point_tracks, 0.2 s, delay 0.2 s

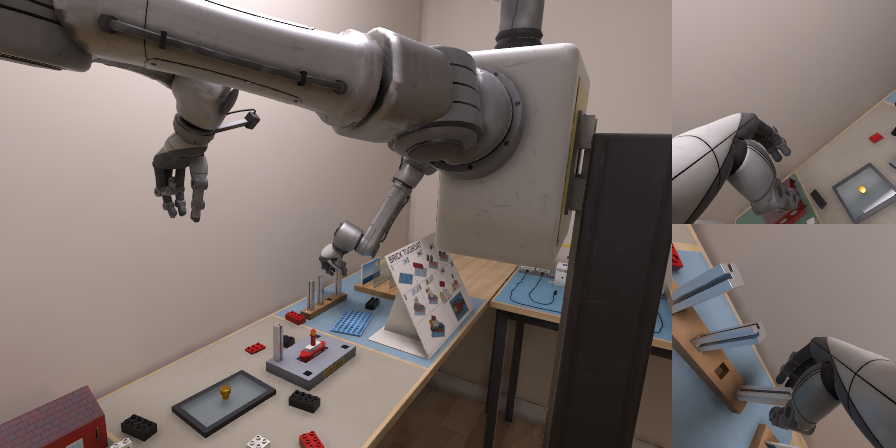R 7 172 1469, 33 69 65, -82 -13 55, 32, tips 15 26 134, 25 74 135, 7 75 135, -11 44 71. L -270 -24 742, -2 98 21, 78 15 -61, 47, tips 13 -19 134, 26 -82 136, 7 -83 136, -11 -43 71. Base. Camera 1387, 2 -98 -21
0: (325.5, 249.5, 1.391)
1: (342.9, 272.5, 1.455)
2: (331.0, 269.7, 1.484)
3: (0.015, 0.026, 0.134)
4: (0.025, 0.074, 0.135)
5: (0.007, 0.075, 0.135)
6: (-0.011, 0.044, 0.071)
10: (181.9, 142.3, 0.717)
11: (196.3, 212.2, 0.721)
12: (175.9, 207.6, 0.762)
13: (0.013, -0.019, 0.134)
14: (0.026, -0.082, 0.136)
15: (0.007, -0.083, 0.136)
16: (-0.011, -0.043, 0.071)
base: (0.000, 0.000, 0.000)

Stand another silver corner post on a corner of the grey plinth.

0: (325.3, 249.5, 1.391)
1: (340.6, 272.0, 1.460)
2: (332.9, 270.2, 1.478)
3: (0.017, 0.039, 0.134)
4: (0.026, 0.068, 0.135)
5: (0.007, 0.069, 0.136)
6: (-0.011, 0.043, 0.066)
10: (181.8, 142.4, 0.717)
11: (196.3, 212.3, 0.721)
12: (175.8, 207.6, 0.762)
15: (0.007, -0.084, 0.136)
